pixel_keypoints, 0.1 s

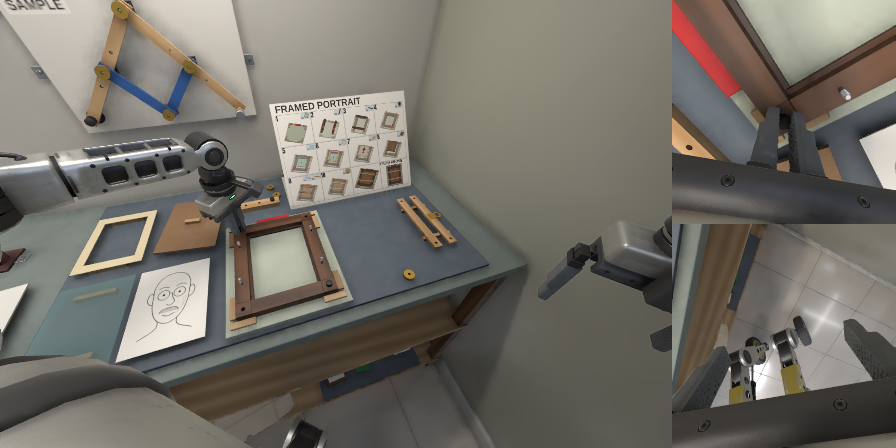R 346 116 316, 0 72 69, 83 39 -40, 110. L -245 9 608, 1 71 71, -45 63 -63, 11. Base. Head 21 44. Camera 478, 0 -72 -69

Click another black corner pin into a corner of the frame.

R851541507703592504829671505 L389458528402518528407510517 B500500500
